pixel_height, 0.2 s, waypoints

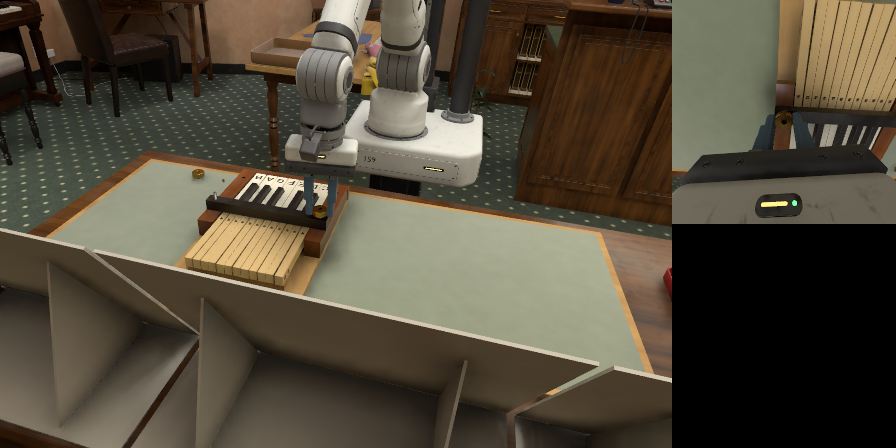R -8 429 699, 0 100 0, -99 0 10, 25. Base. Camera 529, 2 55 83, 100 -4 0

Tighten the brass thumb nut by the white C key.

R319206101500500500507 B501500500
